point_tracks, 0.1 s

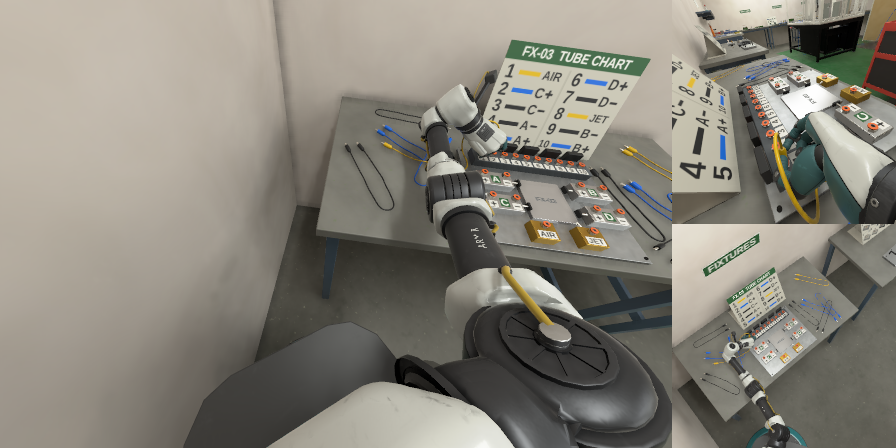R 481 -247 710, 47 4 88, 66 65 -38, 2, tips 18 34 107, 18 57 108, 6 45 62, -10 43 55, -22 42 50. Base. Head -27 48. Camera 487, 7 -54 -84
0: (492.5, 129.7, 0.604)
1: (483.6, 143.4, 0.715)
2: (490.1, 147.0, 0.706)
3: (0.018, 0.034, 0.107)
4: (0.018, 0.057, 0.108)
5: (0.006, 0.045, 0.062)
6: (-0.010, 0.043, 0.055)
7: (-0.022, 0.042, 0.050)
base: (0.000, 0.000, 0.000)
head: (-0.469, 0.838)

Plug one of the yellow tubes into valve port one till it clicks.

0: (491.7, 131.0, 0.608)
1: (483.3, 144.7, 0.718)
2: (489.0, 147.9, 0.710)
3: (0.018, 0.044, 0.102)
4: (0.020, 0.048, 0.103)
7: (-0.022, 0.042, 0.051)
